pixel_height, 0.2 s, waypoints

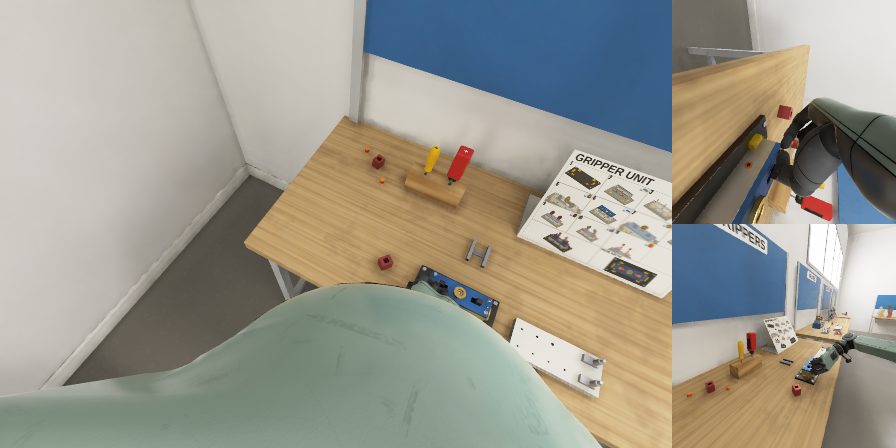R 263 877 322, 37 58 73, -91 6 41, 0, tips 23 42 129, 26 67 132, 8 54 76, -13 51 67. Base. Camera 942, 0 86 51, 100 0 0

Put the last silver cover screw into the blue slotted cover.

R429283065500500500510t500494500i498511500m500499505r500498505 B499500501
